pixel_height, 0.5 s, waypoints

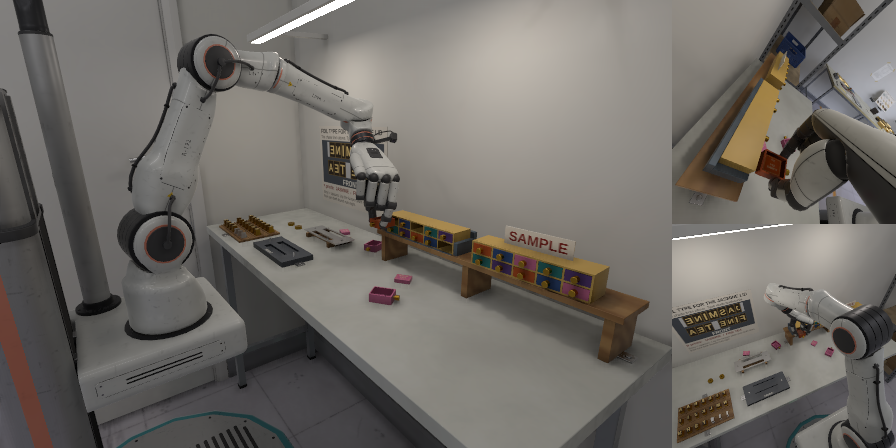R 98 264 945, -10 99 -3, 36 1 -93, 20, tips 22 38 176, 22 95 178, 9 64 90, -14 60 80, -31 59 72. Base. Camera 405, -1 28 96, 100 4 0

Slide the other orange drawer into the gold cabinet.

R379217141498499500485t501516496i502484496m500500500r500500500l501500501 B500500500
